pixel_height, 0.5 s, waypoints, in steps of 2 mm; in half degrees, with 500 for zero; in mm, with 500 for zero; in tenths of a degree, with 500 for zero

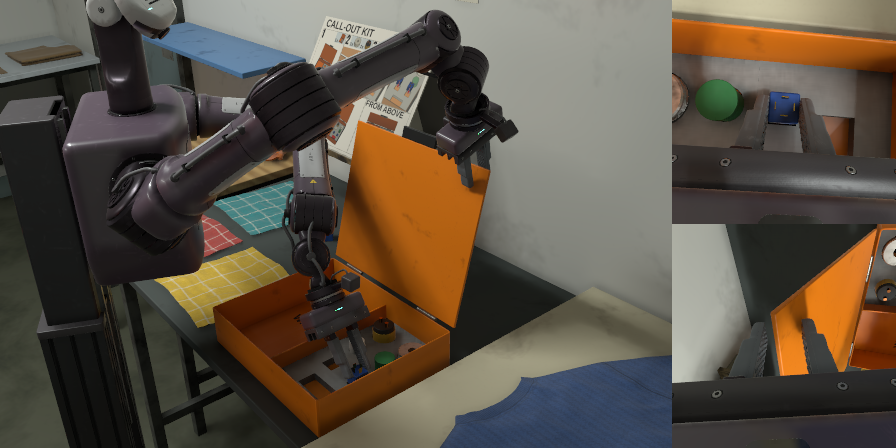R 211 512 1179, 17 93 34, -76 34 -56, 32. L -10 815 1051, 34 82 -46, -81 0 -59, 27. Base. Camera 1646, -2 45 89, 100 6 0

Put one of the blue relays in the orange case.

R474172567500500500501 L355370412500500500497 B500500500
